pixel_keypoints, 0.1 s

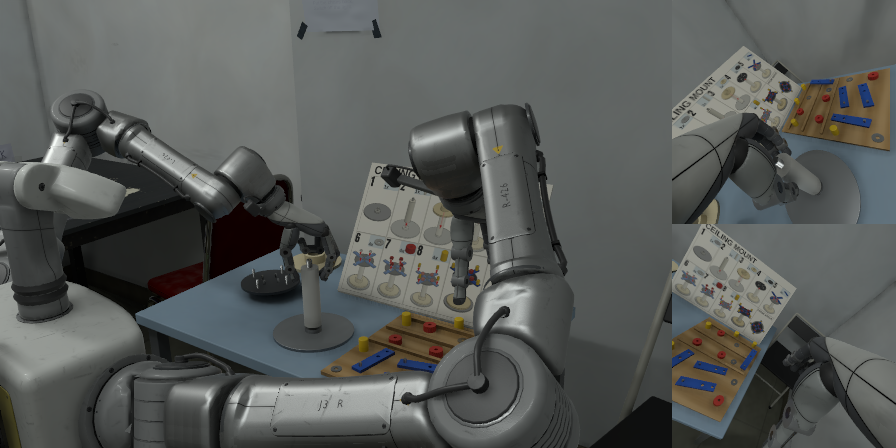R 200 78 931, 4 95 31, 68 -26 68, 104, tips 9 -10 133, 25 112 135, 7 113 135, -11 113 131. L -51 94 1276, 4 95 31, -98 10 -19, 37, tips 14 -24 134, 26 -77 135, 7 -77 135, -11 -44 71. Base. Camera 611, -5 -95 -31

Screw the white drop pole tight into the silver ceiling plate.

R643458500616603500664562500 L469483500460578489485565511t500500500m500500499r500500499 B500500500
